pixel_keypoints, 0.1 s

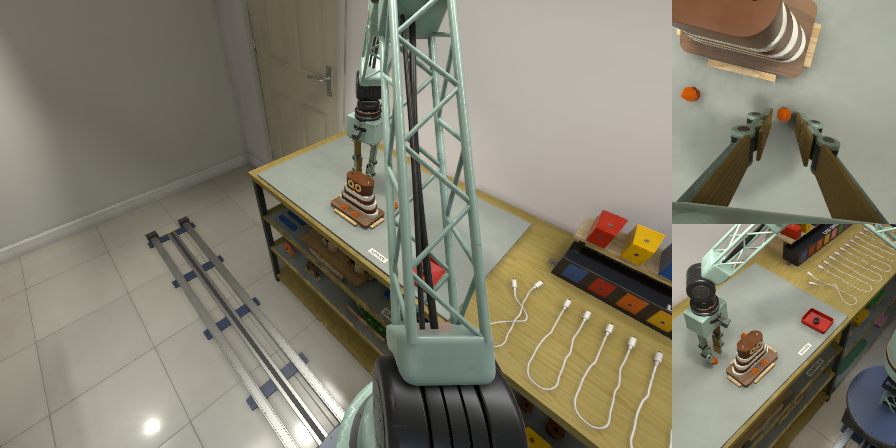R 108 -189 1156, 0 73 68, -75 -45 48, 37. Camera 727, 0 -73 -68

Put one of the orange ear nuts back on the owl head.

R528387501532432501521423501
